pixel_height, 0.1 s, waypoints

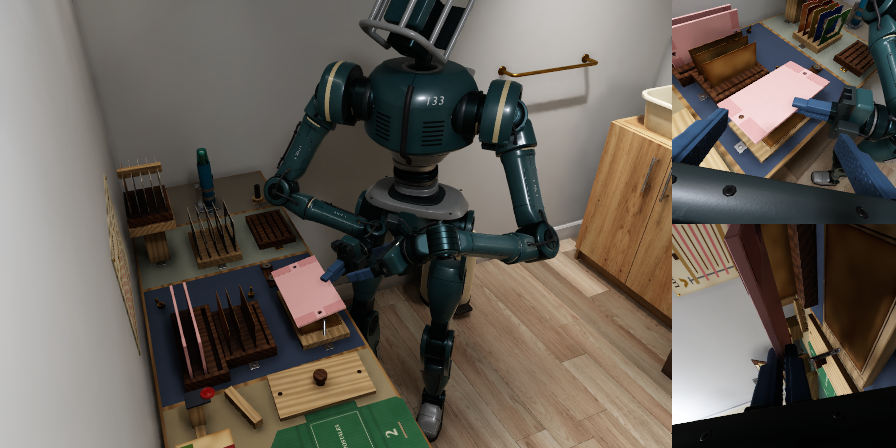R -31 874 1075, -64 15 -76, 15 99 7, 5. L 63 757 987, -73 57 38, 50 6 86, 110. Base. Camera 980, 0 55 84, 100 1 0

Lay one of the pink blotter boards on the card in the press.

R330282091495500509495 L365263223501499501500 B500500500
